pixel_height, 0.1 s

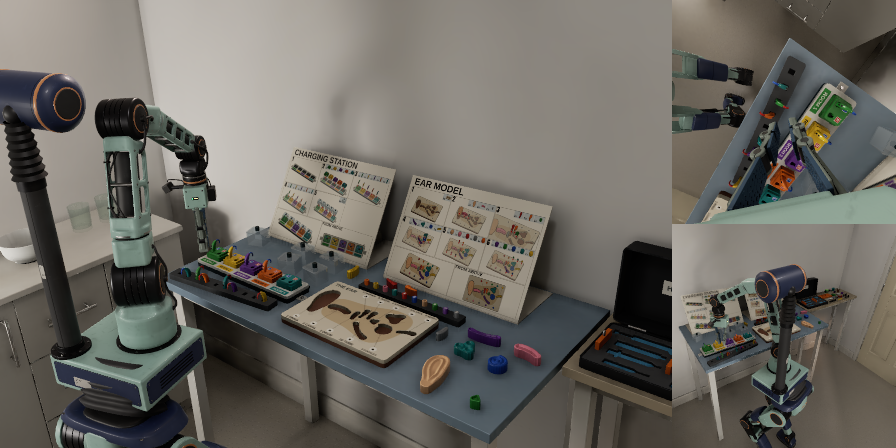R -418 811 1780, 0 100 0, -10 0 100, 18. Base. Camera 935, -2 40 92, 100 5 0

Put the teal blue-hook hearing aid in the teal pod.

R192242122500447500500
